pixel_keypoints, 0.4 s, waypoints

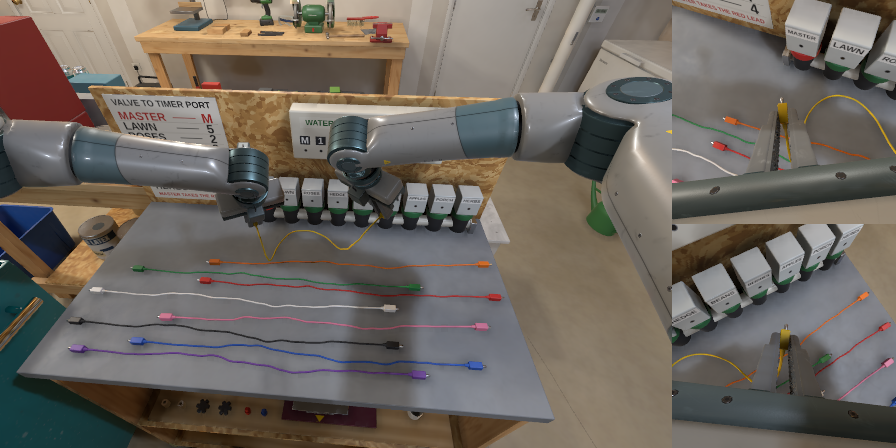R 111 -31 706, 34 36 87, 73 47 -49, 13. L -203 -9 757, -20 30 93, 92 -28 29, 12. Base. Head 4 44. Camera 672, 0 -72 -70

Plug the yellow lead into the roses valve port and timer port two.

R530416470533452478541455492 L457467479465491481458493491 B500500500 E500500
